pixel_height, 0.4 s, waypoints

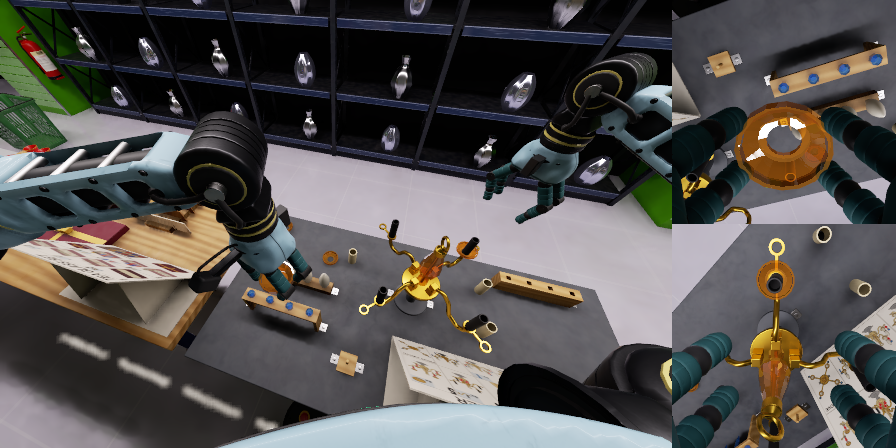R 365 335 339, 0 100 0, 50 0 -87, 58, tips 18 -37 131, 19 37 131, -19 37 131, -19 -37 131. L -98 342 175, 0 100 0, -82 0 58, 41, tips 19 29 131, 19 -29 131, -19 -28 131, -19 29 131. Base. Head -10 50. Camera 736, 0 77 64, 100 0 0

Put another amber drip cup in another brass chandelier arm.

R510201400500500500501t500500500i500500500m500501500r500499500 L277275393500500500485t500493499i500513497m500512497r500488497 B517496398
